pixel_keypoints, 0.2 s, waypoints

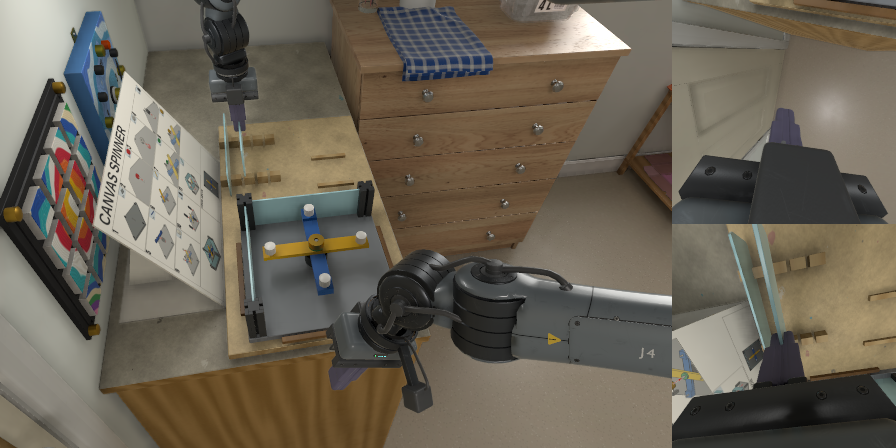R -215 -224 1035, -4 66 75, 98 -12 15, 3. L 4 207 630, -40 66 64, 89 14 43, 0. Base. Camera 1572, 4 -67 -74

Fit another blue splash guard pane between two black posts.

R405273469408348473415347472 L543658500 B500500500
